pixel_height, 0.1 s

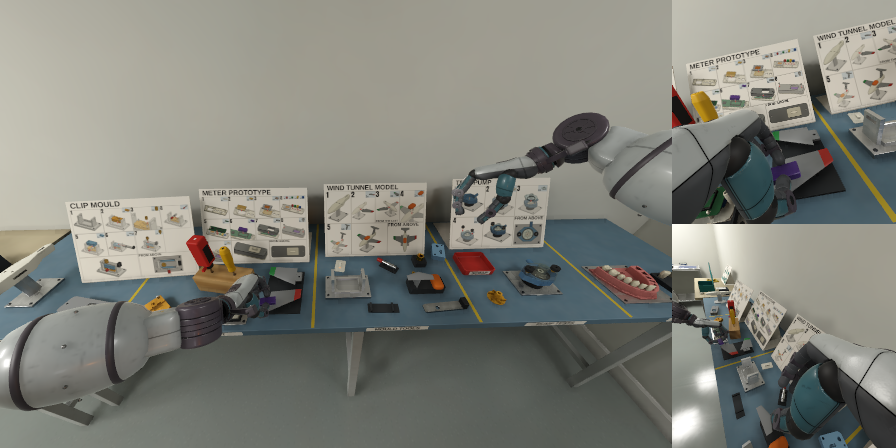R 364 341 495, -29 91 -30, -72 0 70, 34, tips 21 31 153, 30 86 154, 6 86 154. L -217 623 413, 33 92 23, 20 17 -96, 8, tips 24 -37 133, 26 -75 136, 9 -56 80. Base. Camera 687, 0 61 79, 100 0 0

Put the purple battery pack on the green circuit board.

R471212346500500500499t500500500 L247300067500507500492t501493497i501506497m500500500 B500500500
